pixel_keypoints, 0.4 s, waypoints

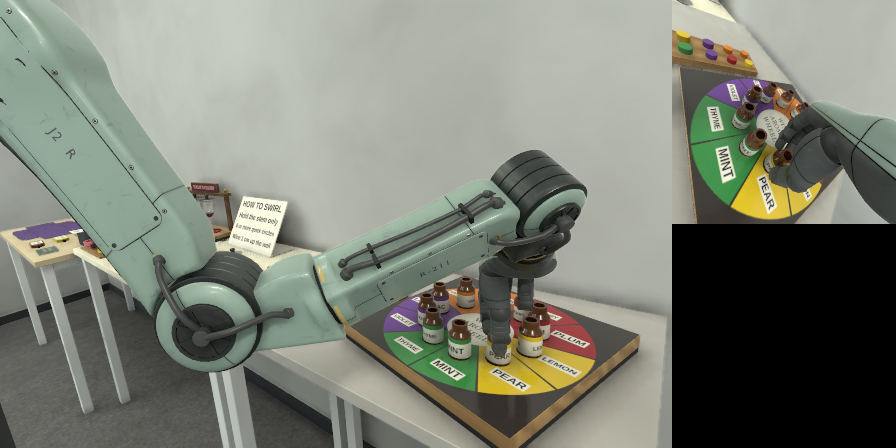R 239 161 546, 9 97 24, 31 -26 91, 31, tips 20 29 149, 31 78 150, 8 81 151, -13 52 67. Base. Camera 384, -8 -97 -24

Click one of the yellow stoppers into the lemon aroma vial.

R660519498660653482657619512t499493499i500511500m500509499r500498511 B500500500
